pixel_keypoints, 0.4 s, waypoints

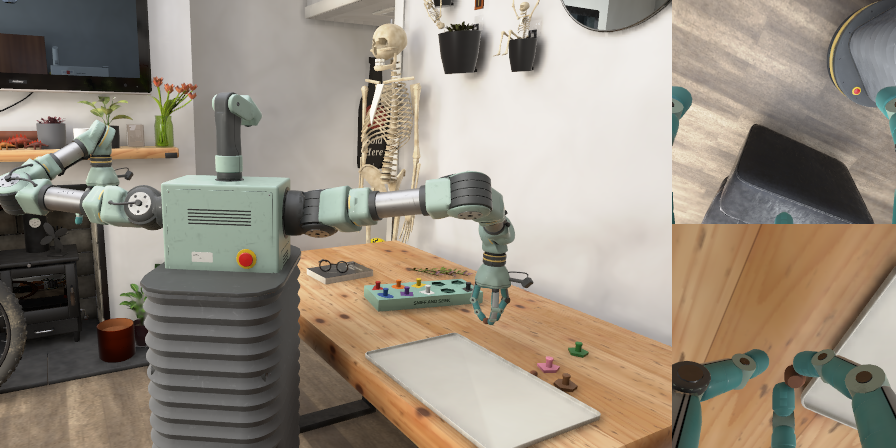R 415 251 1447, -2 98 21, -90 8 -43, 22, tips 0 -22 147, 15 8 147, -16 9 147. L -696 -25 1614, -2 98 20, 100 4 -8, 142, tips 0 82 147, 71 -41 147, -71 -41 147. Base. Camera 609, 2 -98 -21

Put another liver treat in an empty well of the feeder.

R630547606632604603624606606t500500500i499500499m502500499 L267427500 B500500500
